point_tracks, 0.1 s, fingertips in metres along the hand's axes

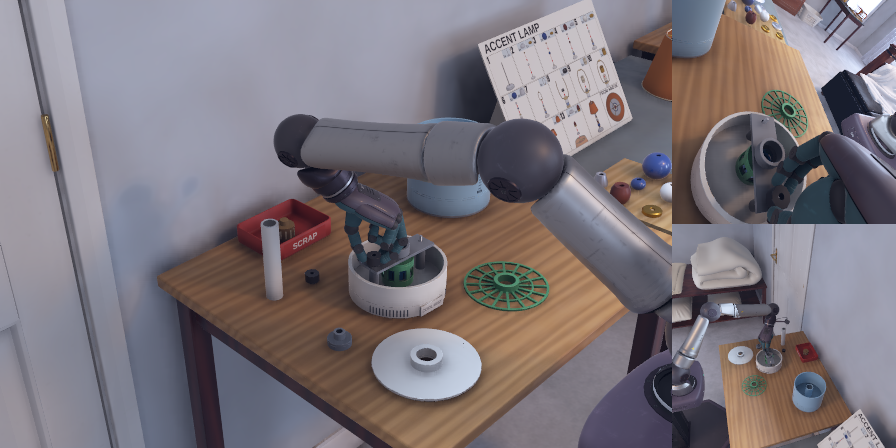R 59 46 1415, 0 86 51, 99 -6 11, 18, tips 13 29 124, 23 62 125, 6 62 125, -10 42 56, -22 42 51. Base. Camera 867, -2 -86 -52
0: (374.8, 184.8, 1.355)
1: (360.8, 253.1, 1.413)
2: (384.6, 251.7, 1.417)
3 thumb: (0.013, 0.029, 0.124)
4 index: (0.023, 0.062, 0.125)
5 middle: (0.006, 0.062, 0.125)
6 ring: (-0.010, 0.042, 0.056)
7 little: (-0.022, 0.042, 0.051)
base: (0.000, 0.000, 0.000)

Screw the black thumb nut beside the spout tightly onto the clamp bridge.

0: (374.6, 184.7, 1.355)
1: (358.6, 252.6, 1.415)
2: (386.2, 252.3, 1.416)
3 thumb: (0.014, 0.025, 0.124)
4 index: (0.023, 0.066, 0.125)
5 middle: (0.006, 0.065, 0.124)
6 ring: (-0.010, 0.041, 0.056)
7 little: (-0.021, 0.042, 0.051)
